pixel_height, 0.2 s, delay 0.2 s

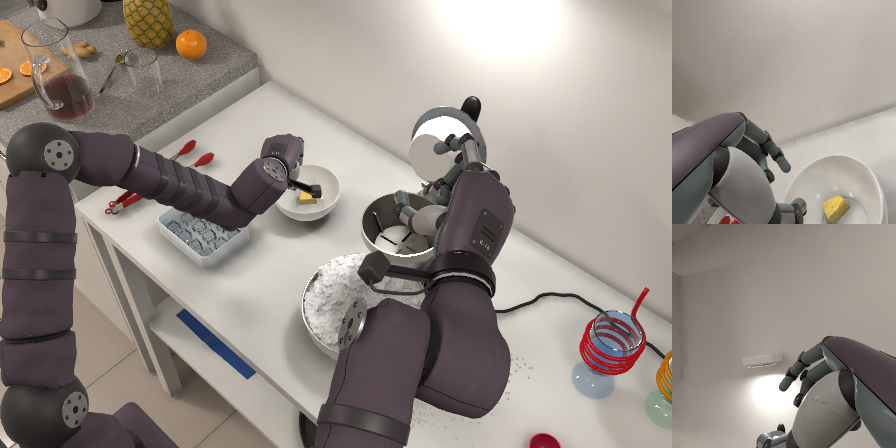R 88 557 560, -28 41 87, 63 -60 49, 33, tips 15 6 140, 15 74 141, 7 35 79, -9 32 70, -23 32 62. L -95 1050 1060, 7 91 42, -16 43 -89, 18, tips 15 -18 139, 15 -66 141, 7 -35 79, -9 -33 70, -22 -31 62. Camera 1175, -1 75 66, 100 1 0

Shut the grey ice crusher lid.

R439129617483488466484t500509500i501493499m500500499r500500498l500500499 L265165189500500500499t500500500i500499500m500500500r500500500l500500500
